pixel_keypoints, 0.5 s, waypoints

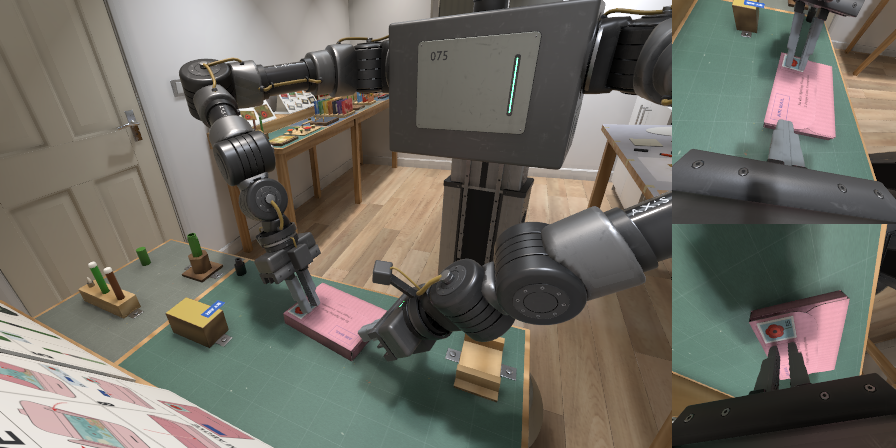R -50 147 627, 37 91 20, 61 -40 68, 13. L 52 178 549, -52 43 74, 62 -41 67, 0. Camera 1265, -8 -88 -46

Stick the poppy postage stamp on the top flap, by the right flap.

R450528480449631487479595539 L533588638498613616491622618
